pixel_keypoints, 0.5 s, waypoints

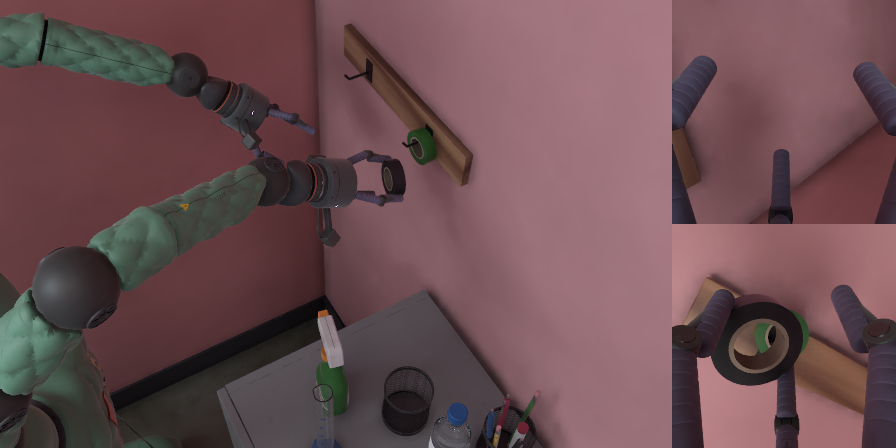R 85 -70 1253, 80 -2 60, -55 39 74, 72. L -76 -162 1370, 76 40 52, -50 86 6, 95. Camera 2156, -1 -63 -78

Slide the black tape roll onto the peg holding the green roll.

R491415506551393522537423494 L408327500445411500474333500
